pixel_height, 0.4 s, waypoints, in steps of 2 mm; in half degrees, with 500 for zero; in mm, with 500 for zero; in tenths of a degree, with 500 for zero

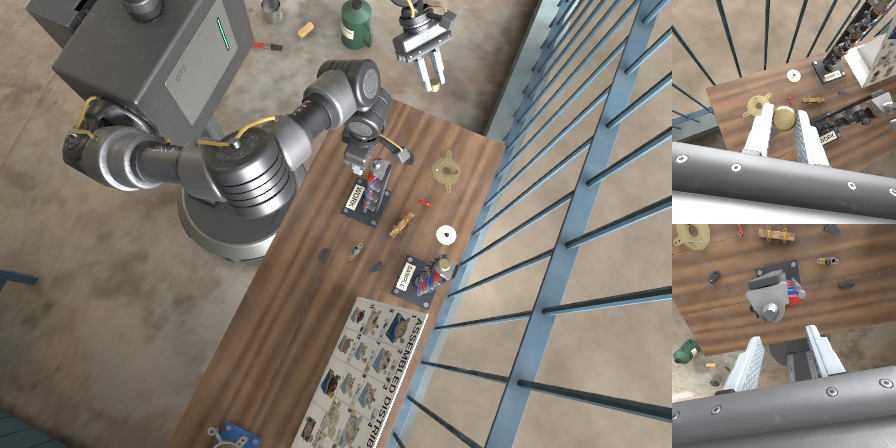R 58 940 397, 2 100 -1, -41 0 -91, 49. L 212 891 558, 36 73 -58, -85 0 -52, 25. Base. Camera 2016, 0 97 25, 100 0 0

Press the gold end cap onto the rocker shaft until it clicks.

R346201556488469458500 L379122554522492515475 B500500500
